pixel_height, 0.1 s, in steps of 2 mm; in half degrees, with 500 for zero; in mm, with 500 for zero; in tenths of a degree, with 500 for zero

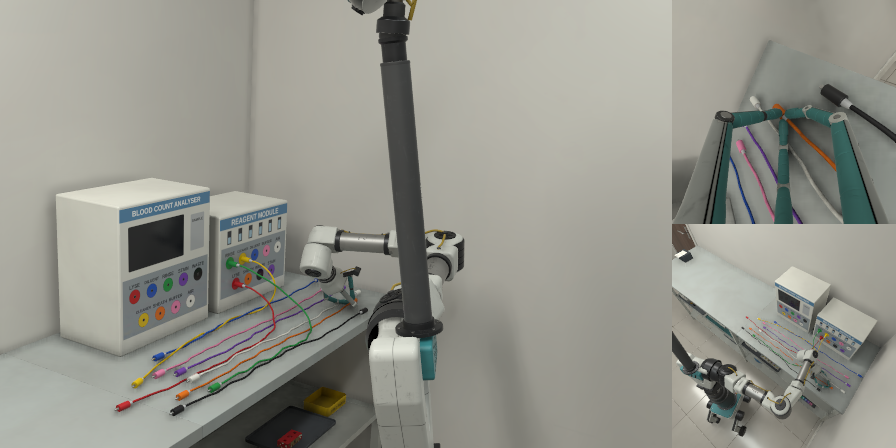R 89 747 2124, 39 62 68, -31 79 -54, 6, tips 0 -10 198, 7 4 197, -9 4 197. Base. Camera 1660, 1 23 97, 100 -6 0

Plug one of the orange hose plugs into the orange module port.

R350300457500500500511t500494502i507505502m495504503
